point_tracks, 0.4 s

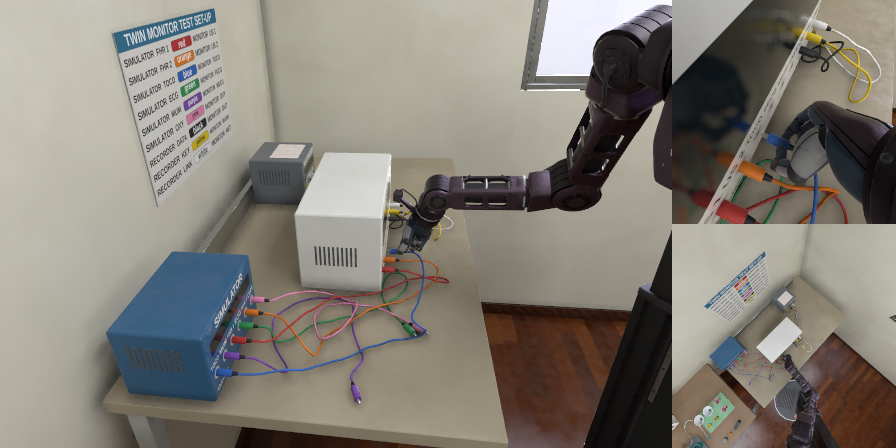R 152 76 1121, -45 89 13, 18 -6 98, 3, tips 15 28 90, 15 48 91, 5 38 52, -9 36 46, -18 36 42. Base. Camera 666, -4 -87 -49
0: (420.3, 210.5, 1.105)
1: (397.0, 254.8, 1.110)
2: (397.4, 253.7, 1.133)
3: (0.015, 0.028, 0.090)
4: (0.015, 0.048, 0.091)
5: (0.005, 0.038, 0.052)
6: (-0.009, 0.036, 0.046)
7: (-0.018, 0.036, 0.042)
base: (0.000, 0.000, 0.000)

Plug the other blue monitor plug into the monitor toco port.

0: (416.5, 210.4, 1.106)
1: (393.3, 254.6, 1.113)
2: (393.7, 253.6, 1.132)
3: (0.016, 0.036, 0.086)
4: (0.016, 0.040, 0.087)
